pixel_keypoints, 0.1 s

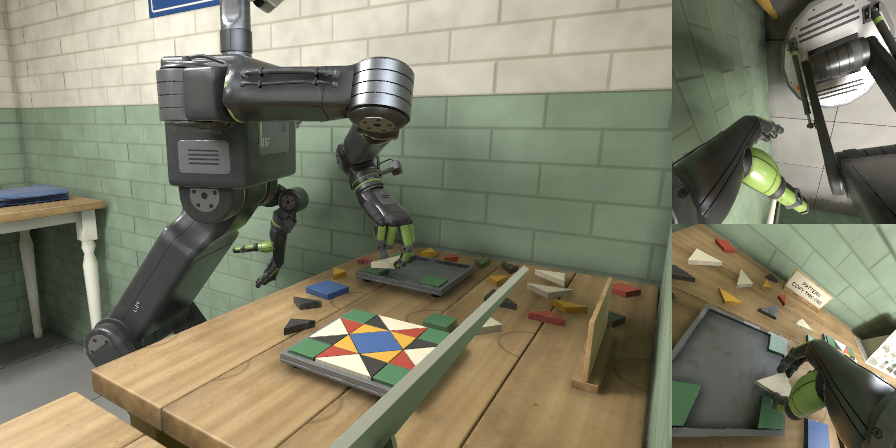R 112 67 945, -1 98 20, 60 16 -78, 30, tips 16 25 124, 23 69 125, 6 71 125, -10 42 57, -22 41 52. L -235 115 1282, -89 45 11, -45 -81 -38, 96, tips 15 12 123, 21 -106 124, 4 -106 125, -13 -107 122, -28 -104 102. Base. Camera 1135, 0 -98 -21

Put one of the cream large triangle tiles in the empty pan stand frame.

R555457552546539543561543562t500509498i500495499m500496499r499501499l500500500 L451533500 B500500500
